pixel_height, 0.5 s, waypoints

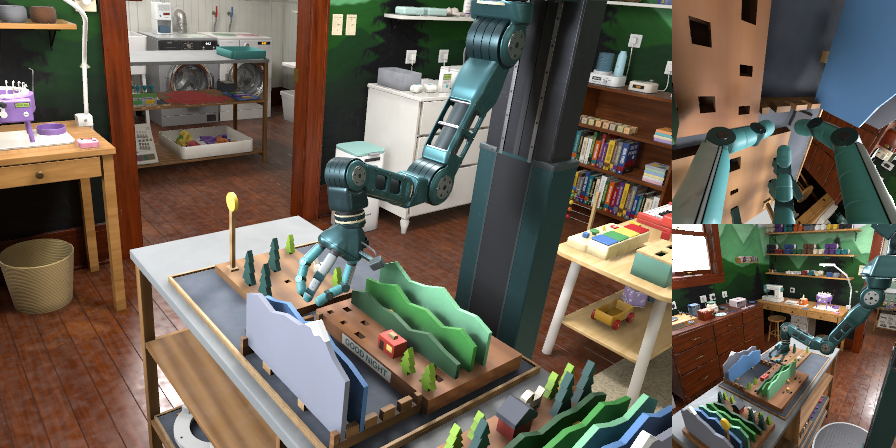R -11 564 986, -48 82 -32, -82 -55 -19, 29, tips 0 -22 153, 20 12 153, -20 12 153. Base. Camera 645, 3 39 92, 100 -6 0

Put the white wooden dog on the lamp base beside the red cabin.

R296289066525442518501i500500500m500500500 B500500500
